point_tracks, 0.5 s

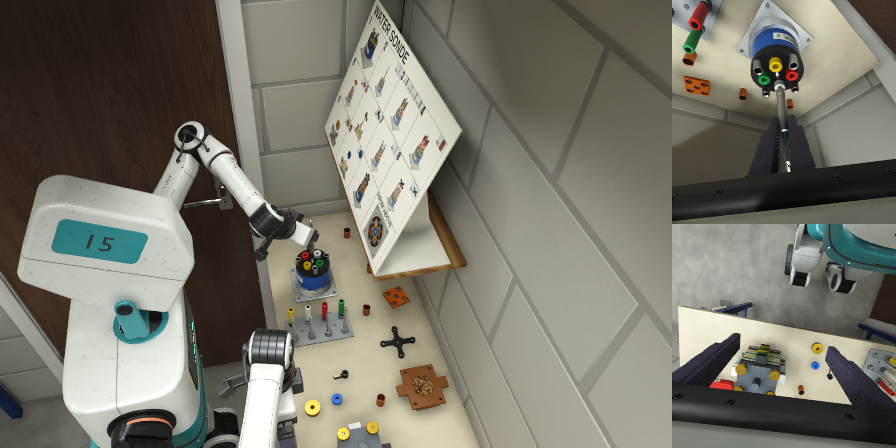R -104 376 1016, -1 69 72, -25 -70 67, 128. L -67 30 1426, 34 14 93, -84 -39 37, 13. Base. Camera 1254, 1 -70 -72
0: (276.3, 389.9, 0.930)
1: (288.4, 457.8, 0.966)
2: (274.1, 384.5, 1.066)
10: (291.5, 228.2, 1.314)
11: (305.1, 231.8, 1.432)
12: (315.2, 236.7, 1.420)
base: (0.000, 0.000, 0.000)

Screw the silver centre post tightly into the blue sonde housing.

0: (276.3, 390.0, 0.930)
1: (288.3, 457.8, 0.966)
2: (274.1, 384.5, 1.066)
10: (292.6, 236.9, 1.335)
11: (307.9, 240.7, 1.450)
12: (314.0, 243.7, 1.443)
